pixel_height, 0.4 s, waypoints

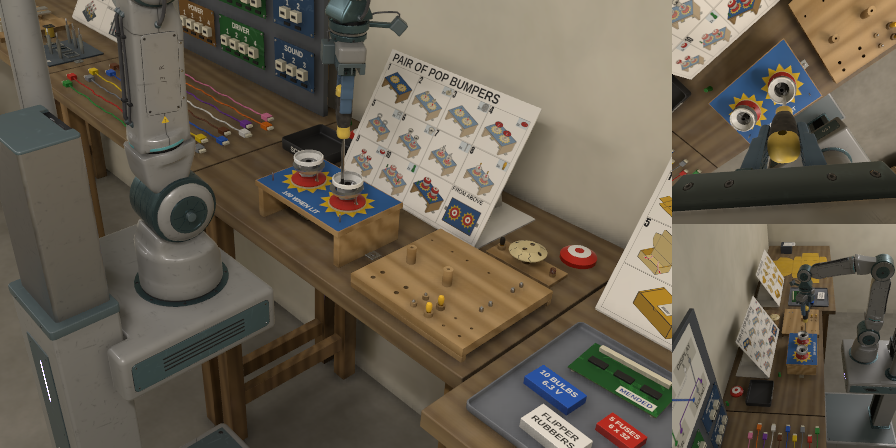R 21 551 1296, -4 100 1, 15 1 -99, 31. Base. Camera 821, 1 53 85, 100 -1 0

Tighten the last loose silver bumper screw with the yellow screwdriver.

R344101270499393499491 B500500500
